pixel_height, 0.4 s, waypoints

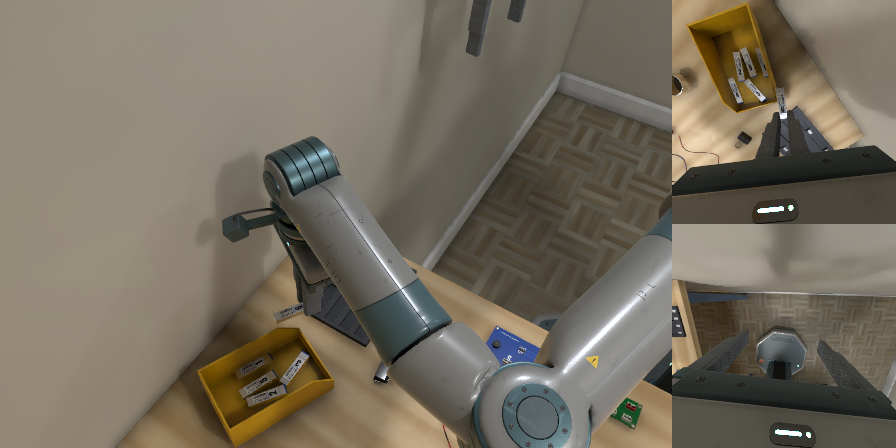R 280 579 926, 0 100 0, 65 0 76, 128. L -39 731 465, 0 100 0, -43 0 90, 13. Camera 811, 0 77 64, 100 0 0

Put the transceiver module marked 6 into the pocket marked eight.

R495029232500500500500 L323280063501459500487
